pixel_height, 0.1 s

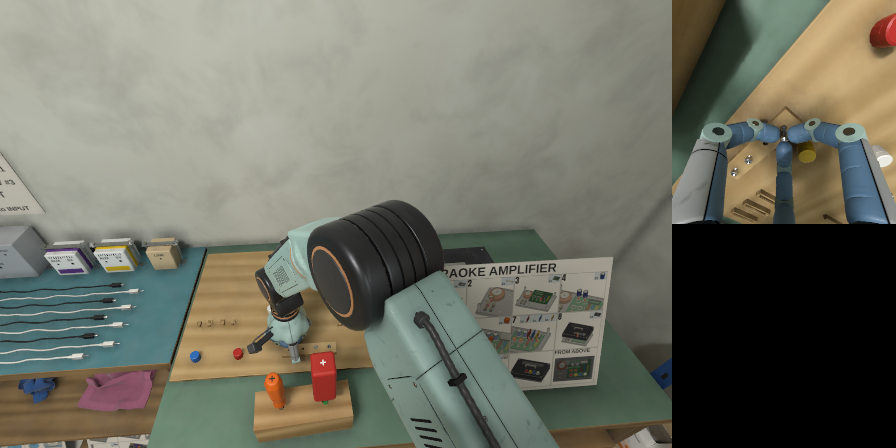R -106 741 400, 0 100 -1, -31 1 95, 11, tips 0 -14 133, 11 7 133, -11 7 133. Base. Camera 762, 0 66 75, 100 0 0

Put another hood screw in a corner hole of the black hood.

R290347021500500500501t500500500i500500500m500500500 B500500500
